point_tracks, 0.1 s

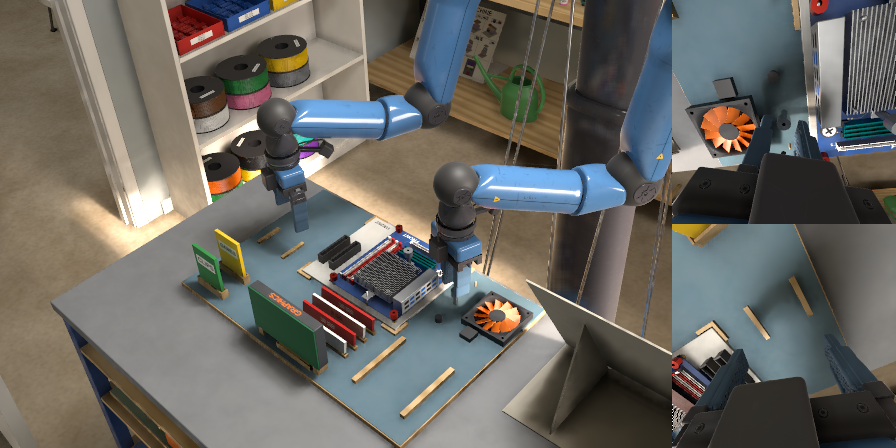R -91 -26 1649, 9 77 63, -41 -54 73, 94. L 218 107 1472, 9 77 63, -42 -54 73, 29. Base. Camera 1088, -9 -77 -63
0: (282.9, 162.2, 1.574)
1: (301.3, 225.6, 1.608)
2: (280.4, 196.0, 1.691)
10: (454.9, 231.1, 1.397)
11: (447.6, 273.7, 1.490)
12: (461.8, 289.8, 1.454)
base: (0.000, 0.000, 0.000)

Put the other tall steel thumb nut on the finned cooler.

0: (282.8, 162.2, 1.574)
1: (301.2, 225.6, 1.608)
2: (280.3, 196.0, 1.691)
10: (455.1, 237.0, 1.406)
11: (447.9, 279.0, 1.499)
12: (462.0, 295.1, 1.463)
